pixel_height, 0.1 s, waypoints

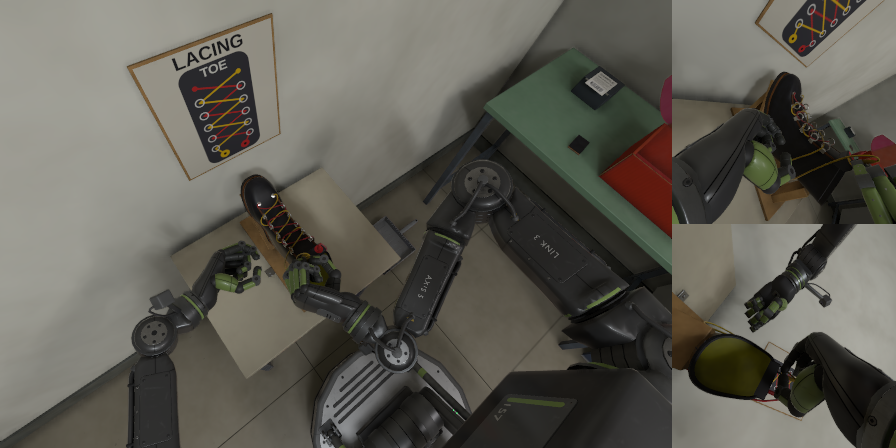R 4 577 204, -25 8 97, -97 -5 -24, 0, tips 18 37 106, 19 52 108, 7 43 68, -10 42 61, -22 40 55. L -80 656 210, 96 17 24, 27 -18 -95, 5, tips 17 -32 106, 18 -62 108, 6 -43 74, -10 -40 66, -21 -39 59. Base. Camera 800, 10 90 42, 99 -11 0

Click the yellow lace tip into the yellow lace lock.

R305253223499500500501t500503499i501497498m500501500r500500500l501501499 L262262145500500501499t500499500i500499500m500500500r500500500l500500500 B500500500
